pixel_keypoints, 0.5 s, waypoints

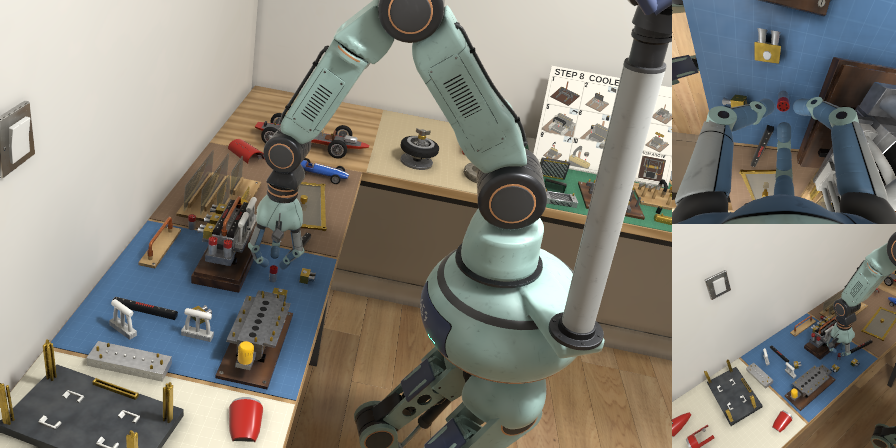R -126 71 1380, -14 84 52, -86 -36 35, 26, tips 0 -21 147, 18 11 146, -18 11 146. Base. Camera 851, 14 -84 -52

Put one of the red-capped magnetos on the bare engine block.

R443490508447570506428555509t500500500i500500500m500500500 B500500500
